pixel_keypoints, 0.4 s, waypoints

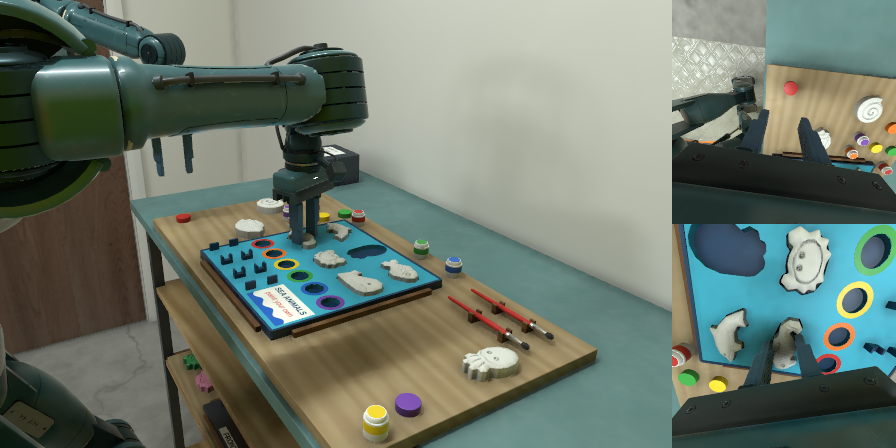R -55 17 982, -1 93 37, -58 30 -76, 30. L -303 -106 1045, -1 93 38, 91 -15 38, 41. Base. Camera 431, 1 -93 -38

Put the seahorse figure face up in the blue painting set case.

R467417501480506507456523495 L332319500 B500500500
